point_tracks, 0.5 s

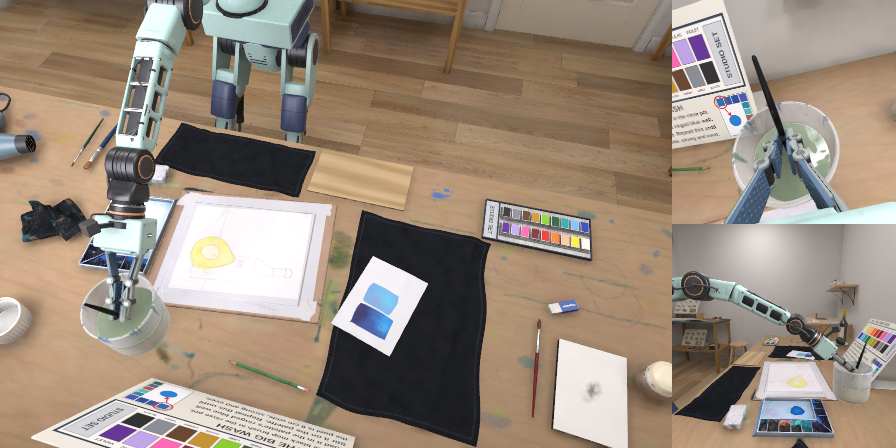R -418 167 887, -11 99 9, -99 -12 11, 8. Base. Camera 936, -2 -55 -84
0: (123.9, 248.0, 0.876)
1: (126.5, 309.9, 0.886)
2: (112.9, 307.9, 0.889)
base: (0.000, 0.000, 0.000)

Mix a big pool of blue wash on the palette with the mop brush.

0: (107.0, 224.8, 0.814)
1: (108.0, 291.3, 0.824)
2: (97.5, 289.8, 0.827)
